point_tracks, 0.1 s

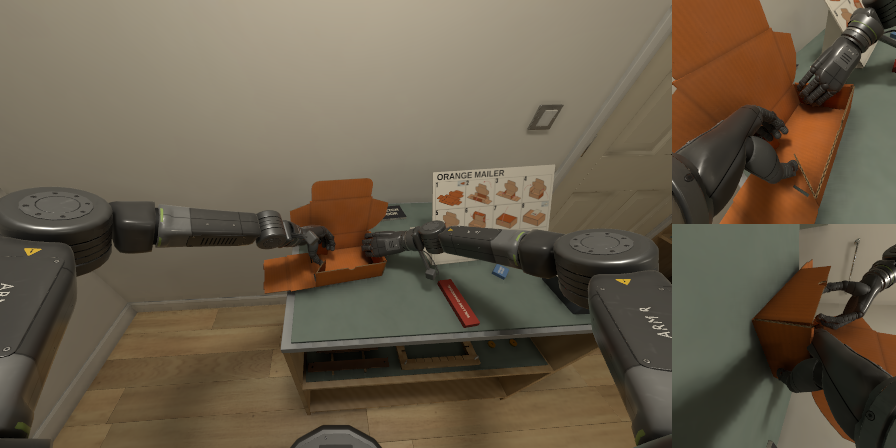R 130 84 770, -21 8 98, -96 18 -22, 4, tips 14 45 122, 21 65 123, 4 63 125, -12 63 121, -28 66 109. L -32 93 683, 31 75 58, -47 65 -59, 46, tips 14 -18 124, 21 -79 126, 4 -79 125, -12 -81 122, -27 -82 109. Base. Head 0 38. Camera 1397, 0 -76 -65
0: (387.9, 248.6, 0.653)
1: (375.9, 246.8, 0.772)
2: (369.5, 248.2, 0.767)
3: (0.014, 0.045, 0.122)
4: (0.021, 0.065, 0.123)
5: (0.004, 0.063, 0.125)
6: (-0.012, 0.063, 0.121)
7: (-0.028, 0.066, 0.109)
10: (309.8, 224.1, 0.612)
11: (318.8, 261.7, 0.663)
12: (329.6, 245.9, 0.702)
13: (0.014, -0.018, 0.124)
14: (0.021, -0.079, 0.126)
15: (0.004, -0.079, 0.125)
16: (-0.012, -0.081, 0.122)
17: (-0.027, -0.082, 0.109)
base: (0.000, 0.000, 0.000)
head: (-0.002, 0.664)

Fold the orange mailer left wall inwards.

0: (387.6, 252.7, 0.658)
1: (375.1, 249.4, 0.778)
2: (369.7, 250.6, 0.774)
3: (0.020, 0.077, 0.103)
4: (0.020, 0.054, 0.121)
5: (0.005, 0.054, 0.121)
6: (-0.012, 0.060, 0.120)
10: (299.8, 221.1, 0.597)
11: (311.5, 257.8, 0.656)
12: (321.6, 239.6, 0.695)
13: (0.016, -0.016, 0.124)
14: (0.021, -0.080, 0.126)
15: (0.004, -0.080, 0.125)
17: (-0.028, -0.083, 0.109)
head: (-0.003, 0.663)
